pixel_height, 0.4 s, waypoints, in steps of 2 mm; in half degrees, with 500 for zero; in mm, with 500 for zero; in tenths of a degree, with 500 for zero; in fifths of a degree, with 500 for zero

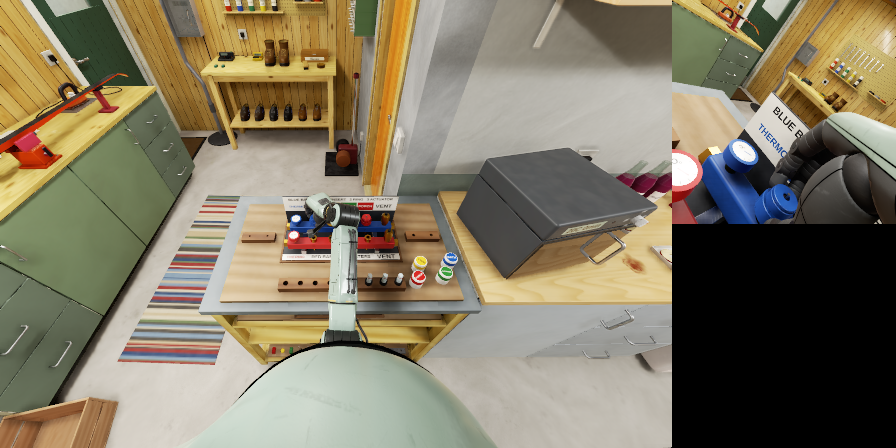R -80 689 625, -14 95 27, -45 -30 84, 28, tips 19 32 148, 31 79 150, 8 79 149, -13 49 76. Base. Head 7 49. Camera 1680, 0 75 66, 100 0 0

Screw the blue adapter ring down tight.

R313218496501528500485t504528491i498485495m499487495r500501495 B500500500 E500500
